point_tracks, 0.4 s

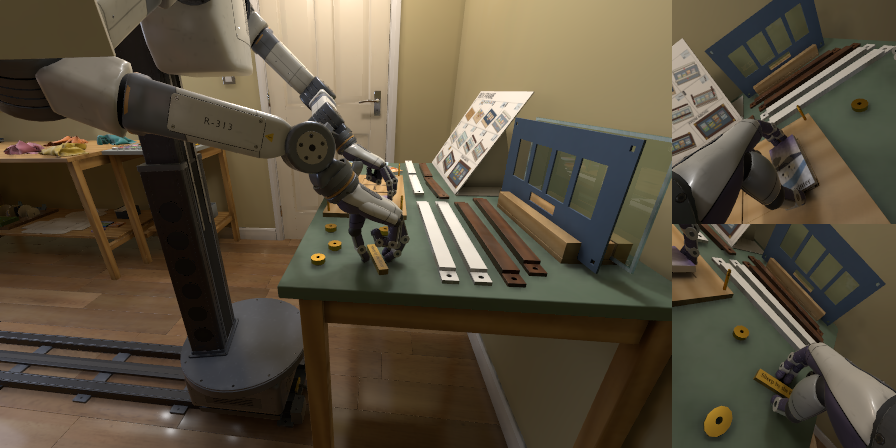R 71 52 534, 6 91 40, 99 -11 9, 24, tips 15 27 124, 24 66 126, 6 66 125, -10 40 66, -21 39 59. L 92 -70 778, 9 96 26, -98 3 20, 76, tips 16 -1 124, 24 -93 126, 6 -92 125, -10 -43 56, -22 -42 51. Base. Camera 1078, -3 -92 -40
0: (374.7, 187.0, 0.486)
1: (363.4, 253.8, 0.532)
2: (387.5, 250.8, 0.536)
3: (0.015, 0.027, 0.124)
4: (0.024, 0.066, 0.126)
5: (0.006, 0.066, 0.125)
6: (-0.010, 0.040, 0.066)
7: (-0.021, 0.039, 0.059)
10: (368.0, 147.6, 0.747)
11: (352.1, 196.5, 0.788)
12: (389.7, 194.6, 0.768)
13: (0.016, -0.001, 0.124)
14: (0.024, -0.093, 0.126)
15: (0.006, -0.092, 0.125)
16: (-0.010, -0.043, 0.056)
17: (-0.022, -0.042, 0.051)
base: (0.000, 0.000, 0.000)

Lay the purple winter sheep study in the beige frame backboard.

0: (374.6, 187.9, 0.486)
1: (362.8, 254.7, 0.533)
2: (388.0, 251.5, 0.537)
3: (0.015, 0.026, 0.124)
4: (0.024, 0.065, 0.125)
5: (0.006, 0.065, 0.125)
10: (369.0, 148.7, 0.741)
11: (354.4, 196.6, 0.788)
12: (386.1, 196.1, 0.773)
13: (0.017, -0.027, 0.123)
14: (0.023, -0.080, 0.126)
15: (0.006, -0.079, 0.124)
16: (-0.011, -0.043, 0.056)
17: (-0.021, -0.041, 0.051)
